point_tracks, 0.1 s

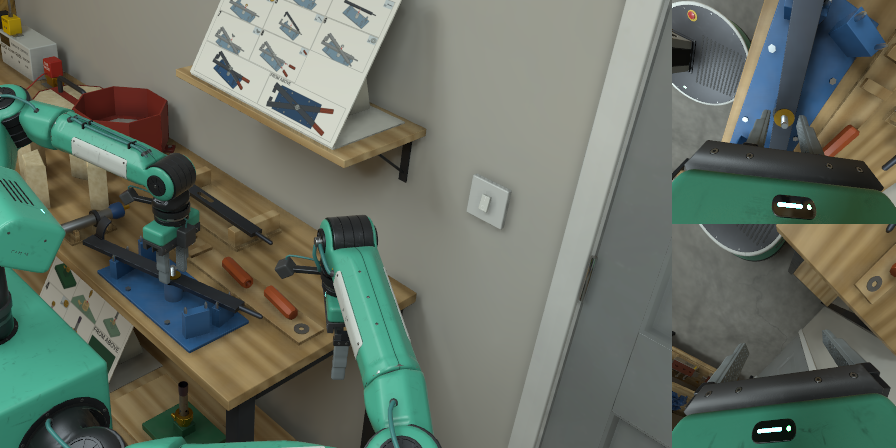R -1 199 1330, -8 85 53, -7 -53 84, 110. L -315 90 1585, -8 84 54, 51 -43 75, 40. Base. Camera 1830, 8 -85 -53
0: (341.1, 286.2, 1.267)
1: (337.4, 373.3, 1.276)
2: (331.8, 320.5, 1.385)
10: (170.6, 217.3, 1.520)
11: (182.1, 262.5, 1.607)
12: (161.9, 277.0, 1.562)
base: (0.000, 0.000, 0.000)

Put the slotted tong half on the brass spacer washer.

0: (341.0, 286.2, 1.267)
1: (337.4, 373.2, 1.276)
2: (331.8, 320.5, 1.385)
10: (170.2, 212.0, 1.517)
11: (181.8, 257.6, 1.603)
12: (161.5, 272.0, 1.559)
